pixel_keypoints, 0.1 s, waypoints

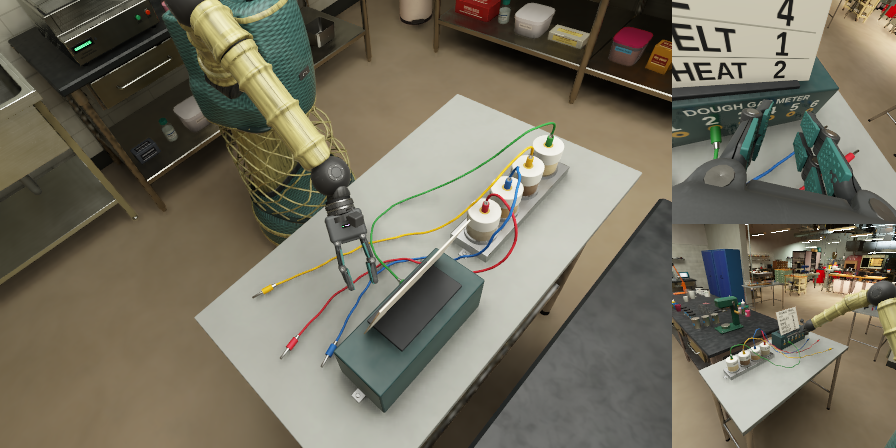R 54 117 944, 28 96 -1, -96 28 -4, 39. Camera 968, -15 -59 -79

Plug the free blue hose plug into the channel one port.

R504523481520607477493607488
